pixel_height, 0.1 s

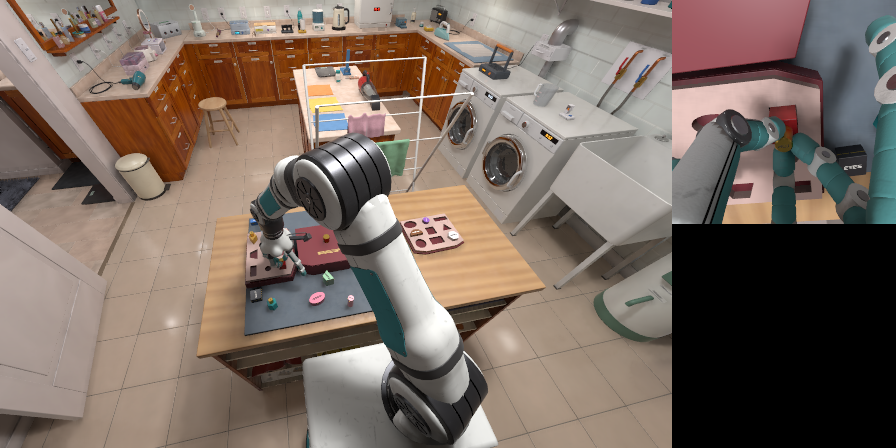R -186 741 481, -1 100 1, -76 0 -64, 9, tips 0 -12 146, 89 -29 145, 7 10 147, -7 10 146, -90 -30 145. Base. Camera 839, 0 76 66, 100 0 0

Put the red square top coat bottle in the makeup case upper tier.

R280259098500500500491t500503498i500500500m498498498r502497499l500500500 B500500500
